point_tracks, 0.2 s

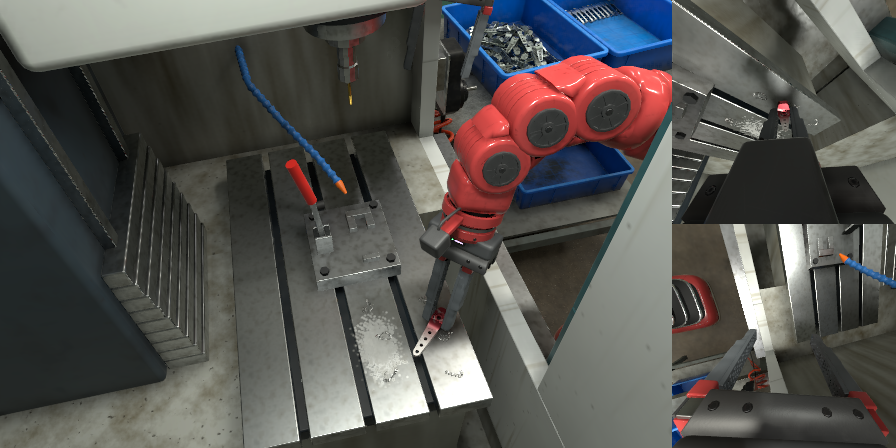R 159 -249 799, -13 79 61, -99 -14 -2, 80. L 136 120 672, -13 84 52, 81 39 -43, 17. Camera 619, -9 -66 -75
0: (457.1, -17.6, 0.727)
1: (467.7, 69.1, 0.800)
2: (404.9, 59.5, 0.798)
10: (461.8, 239.0, 0.610)
11: (450.8, 320.7, 0.664)
12: (425.9, 307.6, 0.680)

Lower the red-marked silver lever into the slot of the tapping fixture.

0: (457.4, -17.7, 0.727)
1: (467.8, 69.1, 0.800)
2: (405.0, 59.4, 0.798)
10: (465.4, 224.2, 0.590)
11: (444.8, 304.0, 0.653)
12: (430.0, 298.1, 0.658)
